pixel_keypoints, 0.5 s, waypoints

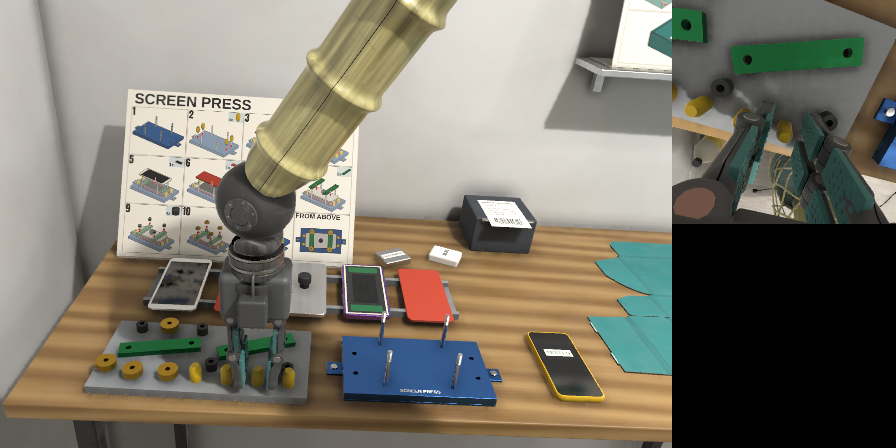R -101 180 714, -6 89 45, 100 5 4, 27. Base. Camera 533, 7 -89 -46

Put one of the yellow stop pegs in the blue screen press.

R420590500410707500431708499 B500500500
